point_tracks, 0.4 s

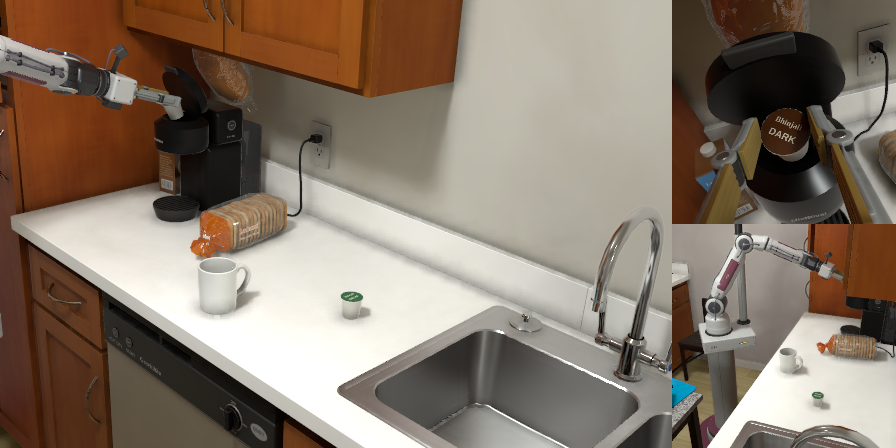R -417 -310 2033, 67 7 73, 68 34 -66, 46. Camera 819, 6 -92 -38
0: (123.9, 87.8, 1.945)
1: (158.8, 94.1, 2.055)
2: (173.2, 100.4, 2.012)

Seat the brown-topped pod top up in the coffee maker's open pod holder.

0: (133.5, 91.8, 1.967)
1: (166.8, 102.6, 2.077)
2: (180.4, 108.6, 2.035)
